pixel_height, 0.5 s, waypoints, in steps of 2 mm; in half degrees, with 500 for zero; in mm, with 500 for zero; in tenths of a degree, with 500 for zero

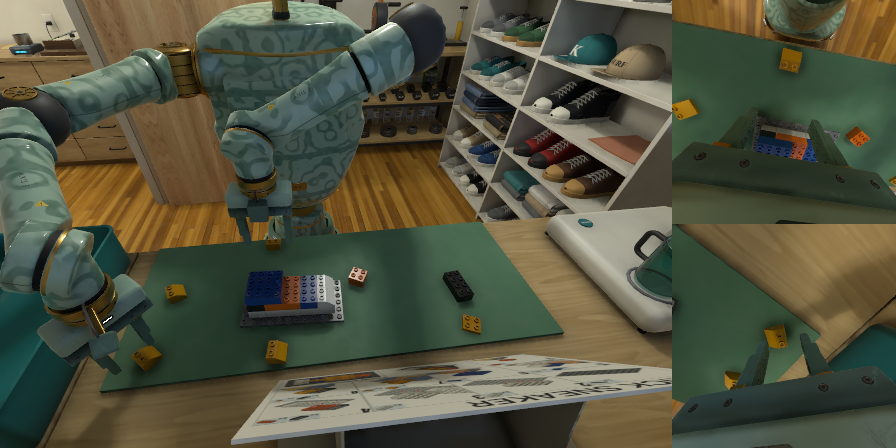R -320 468 239, 0 100 0, -54 0 -84, 44. L -134 425 454, 0 100 0, 100 0 7, 71. Base. Camera 1366, 0 65 76, 100 0 0

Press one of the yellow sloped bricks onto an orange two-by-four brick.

R129350449 L273230449501500500500
